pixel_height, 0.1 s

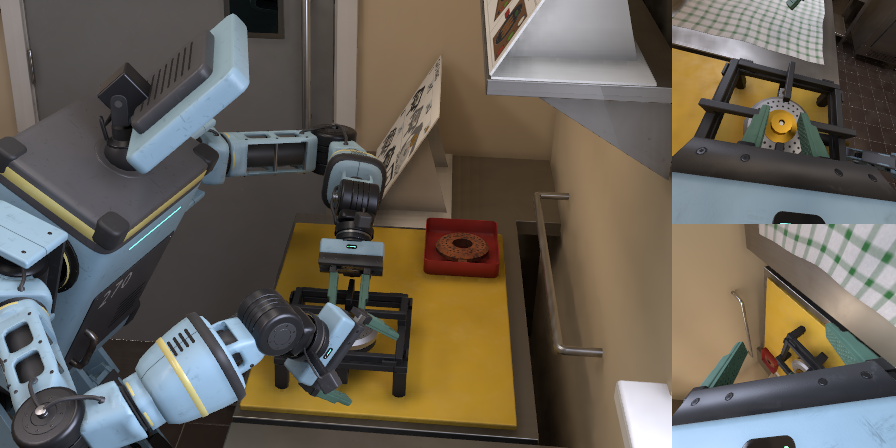R 52 889 1267, 64 63 43, -56 77 -29, 110. L 27 947 1515, -9 61 -78, -99 -1 11, 40. Base. Camera 1057, 0 46 89, 100 -1 0

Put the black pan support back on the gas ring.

R365364168 L346308110500500500490
